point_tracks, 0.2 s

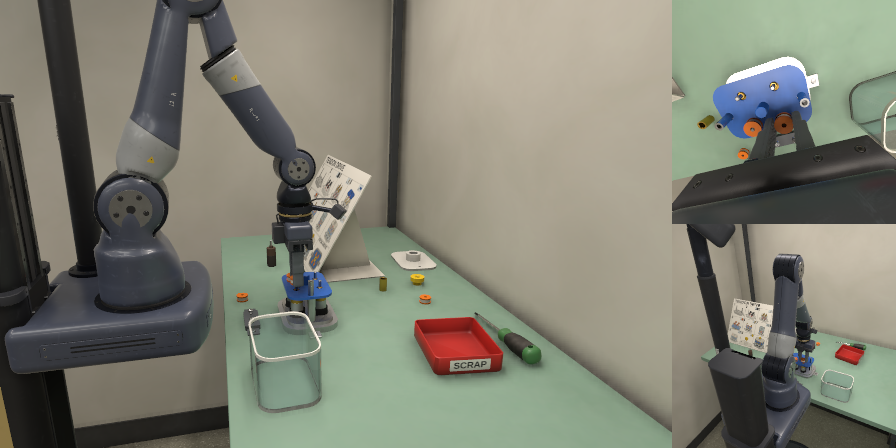R -79 106 951, 0 96 27, 24 26 -94, 25. Base. Camera 1276, 0 -96 -27
0: (294.4, 218.2, 0.919)
1: (294.0, 272.1, 0.972)
2: (297.7, 280.2, 0.930)
base: (0.000, 0.000, 0.000)

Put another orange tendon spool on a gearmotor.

0: (294.4, 223.0, 0.922)
1: (295.1, 278.7, 0.963)
2: (296.7, 282.3, 0.945)
